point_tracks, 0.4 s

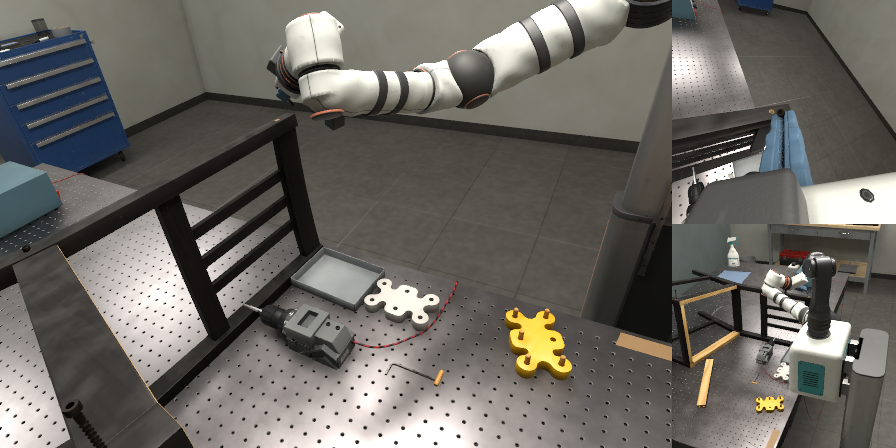R -87 -225 763, -29 0 96, 52 -84 16, 3. Camera 627, -10 -82 -56
0: (299.0, 68.3, 0.648)
1: (280.8, 96.9, 0.761)
2: (287.9, 86.4, 0.765)

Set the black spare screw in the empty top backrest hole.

0: (276.4, 34.3, 0.665)
1: (262.2, 78.9, 0.774)
2: (272.1, 74.7, 0.781)
